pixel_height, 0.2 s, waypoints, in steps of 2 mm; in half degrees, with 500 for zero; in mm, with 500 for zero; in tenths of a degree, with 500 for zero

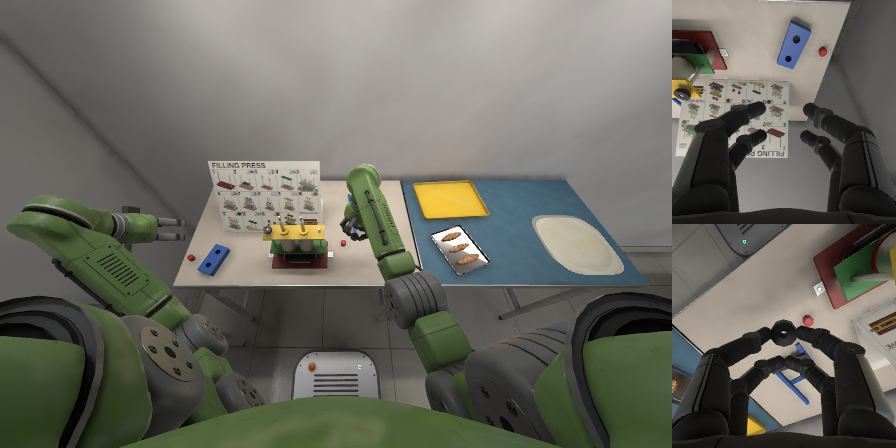R 75 672 421, 0 100 0, -87 0 49, 25, tips 18 -20 146, 18 20 146, -18 7 142, -18 -7 142. L -462 525 332, -1 87 49, -100 0 -1, 41, tips 18 29 147, 18 -29 147, -18 -29 146, -18 29 146. Base. Camera 1676, 0 83 56, 100 0 0

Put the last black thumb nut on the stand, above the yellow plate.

R346226516500500500485t500512496i500484495m500497499r500503499 L168230576500500500501t500499500i500500500m500500500r500500500 B500500500
